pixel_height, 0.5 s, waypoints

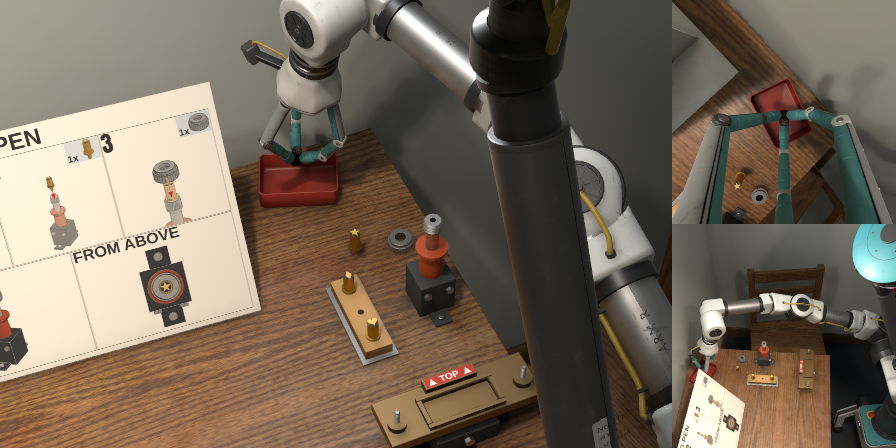R -91 1062 1101, -16 96 22, 80 0 59, 9, tips 0 -11 199, 10 5 199, -9 5 199. Base. Camera 1134, -3 74 67, 100 4 0

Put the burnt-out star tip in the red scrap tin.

R298169040500500500491t500509497i486492495m514494495 B500500500
